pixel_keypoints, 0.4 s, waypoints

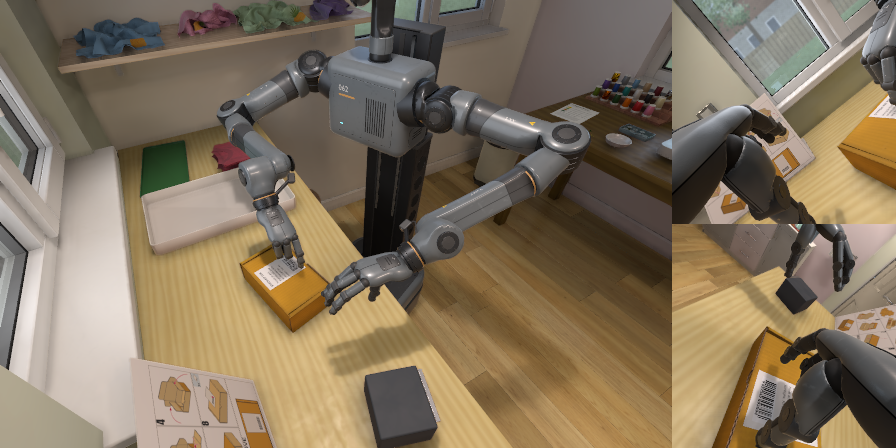R -124 75 904, 2 74 67, 50 58 -65, 56, tips 17 -3 124, 28 97 124, 6 44 75, -13 40 67. L 32 153 728, -44 77 47, 82 12 56, 96, tips 17 13 122, 29 -104 124, 6 -107 124, -18 -107 121. Base. Camera 783, -2 -73 -69

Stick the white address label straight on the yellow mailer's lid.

R429457484435508479443534448t500490498i500509499m500500500r500500500 L542545500t500500500i501498500m500500500r500500500
